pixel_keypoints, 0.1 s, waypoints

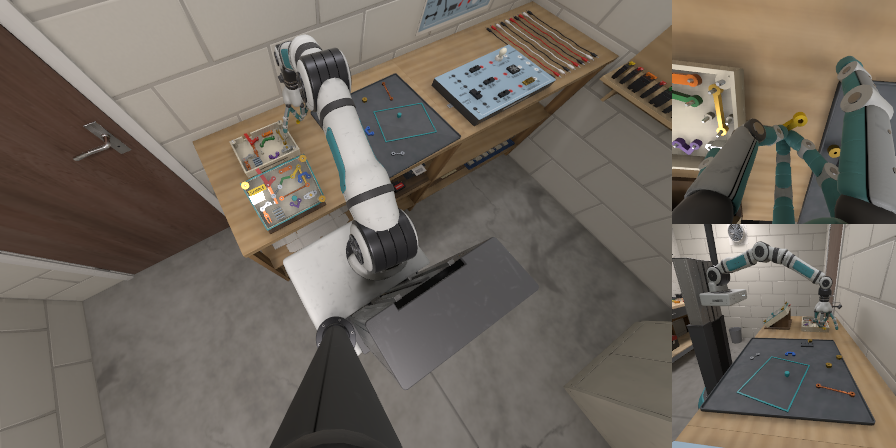R -161 -472 985, 1 36 93, 95 28 -12, 0, tips 0 -6 144, 91 -29 144, 5 7 145, -5 6 147, -90 -29 145. Base. Camera 825, 0 -36 -93

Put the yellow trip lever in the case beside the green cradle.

R449305494452341495459344493t500515489i498500501m490487490r513484485l500500500 B500500500
